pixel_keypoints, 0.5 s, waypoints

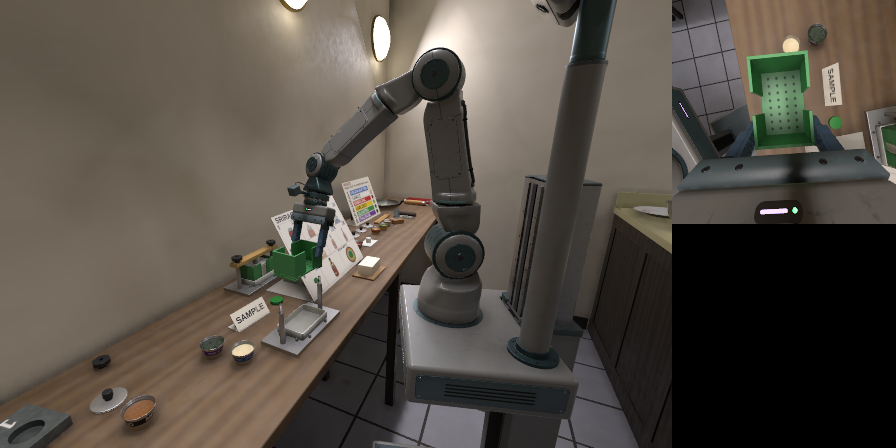R -79 69 843, -18 98 -2, -84 -14 53, 72. Base. Camera 516, -1 -96 -27

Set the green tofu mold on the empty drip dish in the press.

R479530538485598543460589530 B500500500
